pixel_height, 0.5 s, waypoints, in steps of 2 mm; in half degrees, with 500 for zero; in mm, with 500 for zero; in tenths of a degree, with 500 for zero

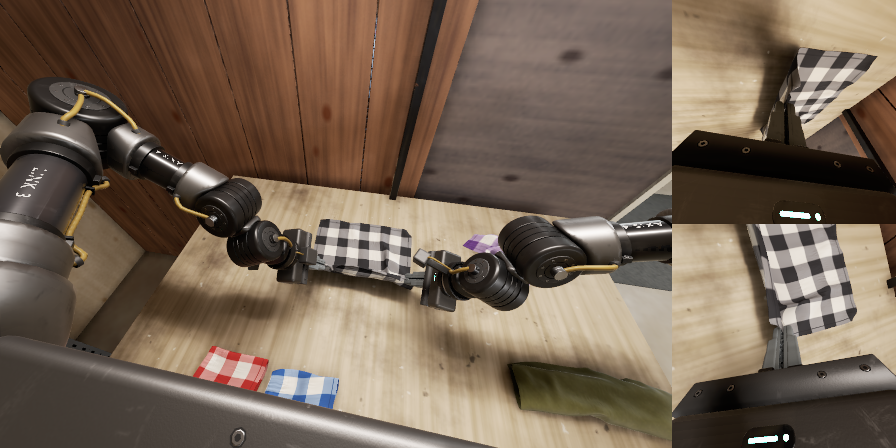R 175 543 280, -36 82 44, 25 -37 89, 2. L -41 542 320, 49 82 29, 8 -37 93, 2. Base. Camera 1446, 0 77 64, 100 0 0

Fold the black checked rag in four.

R407299434497499500501 L315283434497501502498 B500500500
